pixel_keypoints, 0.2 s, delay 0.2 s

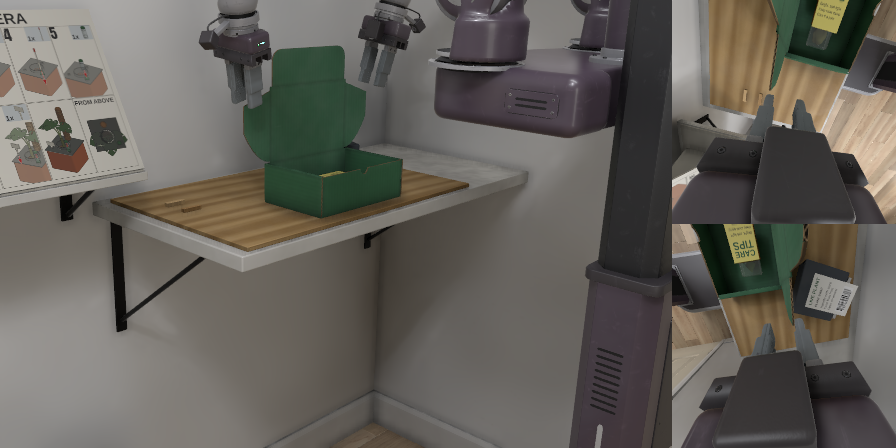R 76 -304 1706, -26 95 20, -75 -32 58, 31. L -159 -225 1449, 4 86 51, 77 30 -56, 29. Base. Camera 434, 3 -96 -29

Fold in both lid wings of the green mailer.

R551204515541290510523281511 L394212508414310514397300514 B500500500
